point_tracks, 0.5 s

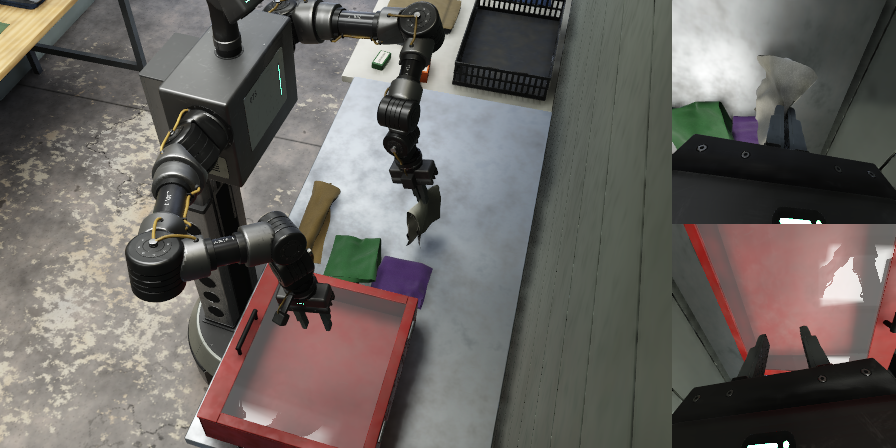R -43 217 1530, 22 67 71, -94 -3 33, 44. L 228 -67 1839, 33 69 65, 86 7 -51, 3. Base. Camera 1545, -3 -64 -77
0: (301.3, 289.2, 1.445)
1: (329.0, 323.5, 1.519)
2: (301.7, 321.1, 1.540)
10: (409.9, 163.7, 1.761)
11: (425.7, 197.7, 1.833)
12: (417.6, 197.3, 1.845)
base: (0.000, 0.000, 0.000)

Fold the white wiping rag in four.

0: (301.0, 289.1, 1.445)
1: (328.8, 323.4, 1.519)
2: (301.5, 321.0, 1.540)
10: (409.0, 165.1, 1.759)
11: (425.4, 198.7, 1.831)
12: (417.7, 198.8, 1.841)
